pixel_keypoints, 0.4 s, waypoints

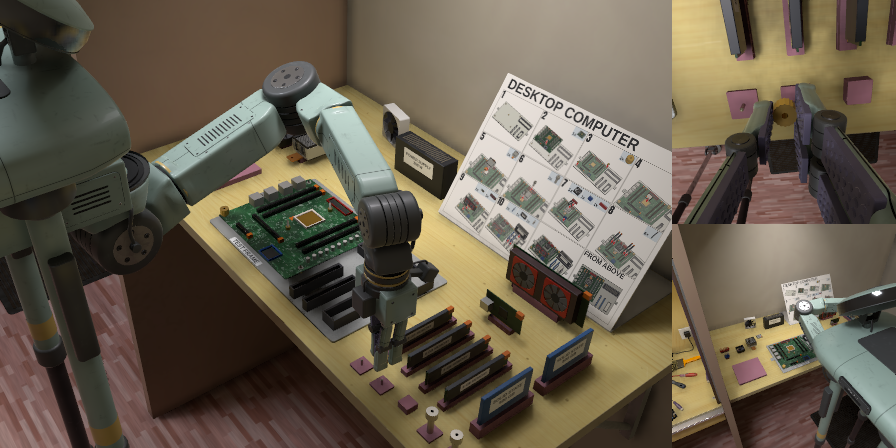R 70 191 1167, 0 80 60, 51 51 -69, 15. Base. Camera 1761, 0 -80 -60

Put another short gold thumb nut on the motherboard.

R546512563536598553551606565 B500500500
